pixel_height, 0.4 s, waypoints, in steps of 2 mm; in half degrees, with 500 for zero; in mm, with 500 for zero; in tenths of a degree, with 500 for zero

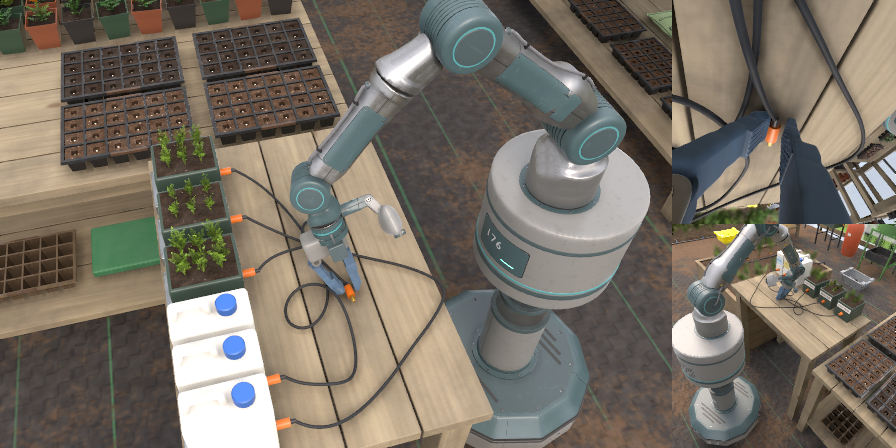R 35 1094 780, 32 93 -20, 92 -26 30, 19. Base. Camera 1973, 0 76 65, 100 0 0

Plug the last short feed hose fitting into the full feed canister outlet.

R351284438501500493497 B500500500
